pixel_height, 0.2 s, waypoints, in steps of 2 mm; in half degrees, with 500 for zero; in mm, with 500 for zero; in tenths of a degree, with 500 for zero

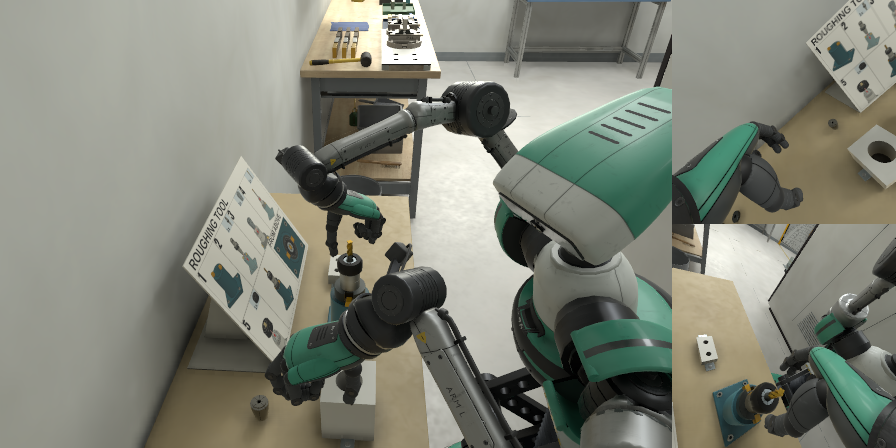R 22 557 763, -1 100 -1, 84 1 55, 67, tips 15 6 124, 24 88 126, 7 88 125, -10 41 64, -22 40 58. L -30 536 411, 0 100 -1, 98 0 -20, 61, tips 15 -9 124, 24 -84 125, 7 -85 125, -10 -40 66, -21 -39 59. Base. Camera 1652, -1 56 83, 100 2 0

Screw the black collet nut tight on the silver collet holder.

R351242548500500500499t500500500i500501500m500500500r500499501l500499501 L318390558500500500499t500500500i500500500r500500500l501500500 B500500500
